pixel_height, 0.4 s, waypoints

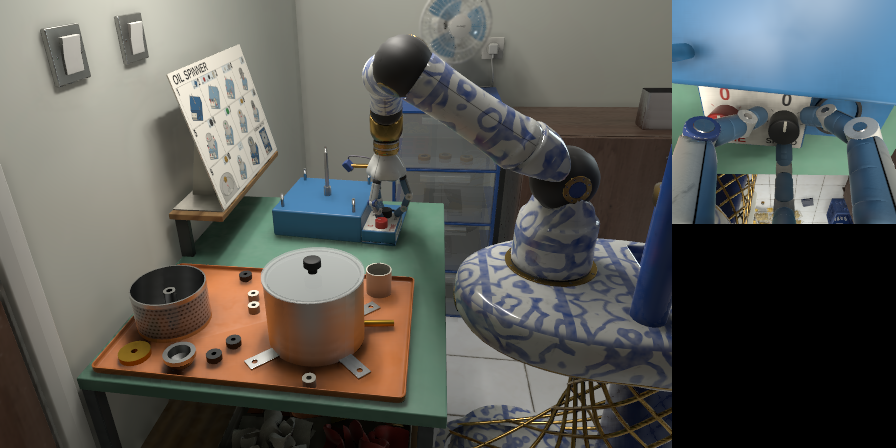R 101 540 1160, 0 100 0, 63 0 78, 37, tips 0 -26 146, 23 13 146, -23 13 146. Base. Camera 594, -2 44 90, 100 4 0

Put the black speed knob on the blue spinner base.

R385200084500500500515t500491500i509505500m492505500 B500500500
